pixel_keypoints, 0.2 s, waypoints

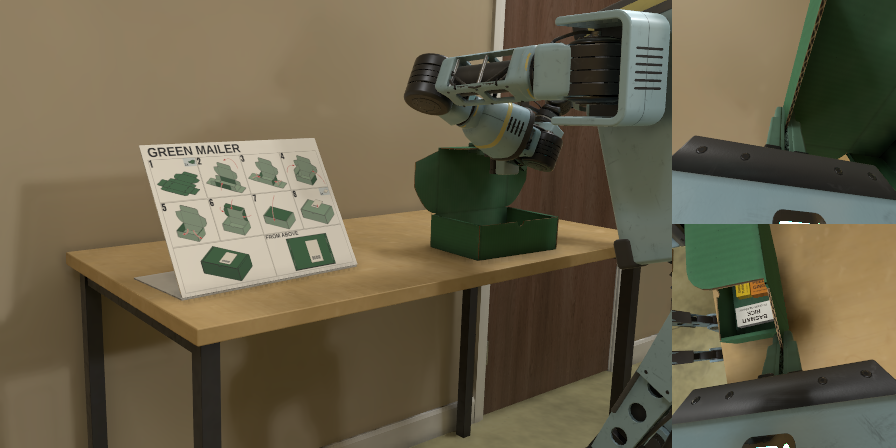R 477 -151 1914, -50 85 -17, -55 -17 82, 2. L 329 -181 1762, -54 -12 83, 1 99 15, 2. Base. Camera 379, 1 -98 -18

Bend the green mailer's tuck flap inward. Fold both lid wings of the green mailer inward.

R704354500685412501681410498 L672416508635396502636387501 B500500500
